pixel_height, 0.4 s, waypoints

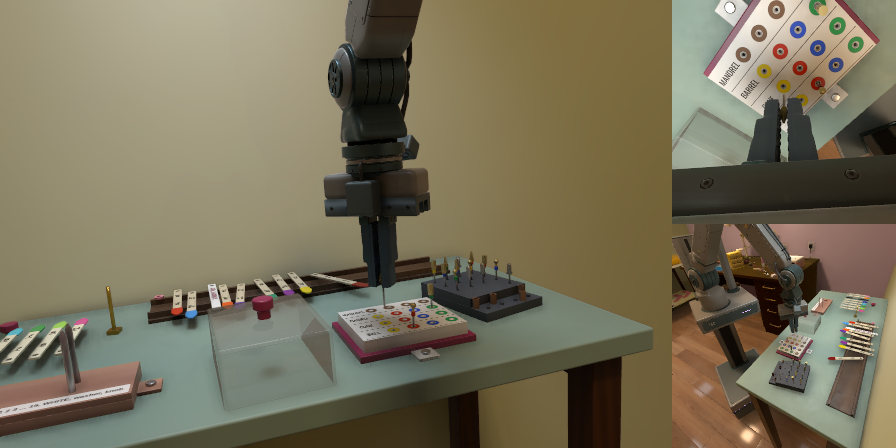R 42 151 545, 1 100 0, 88 -1 -48, 5. Camera 232, -1 16 99, 100 8 0

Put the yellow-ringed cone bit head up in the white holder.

R381279076500500500495
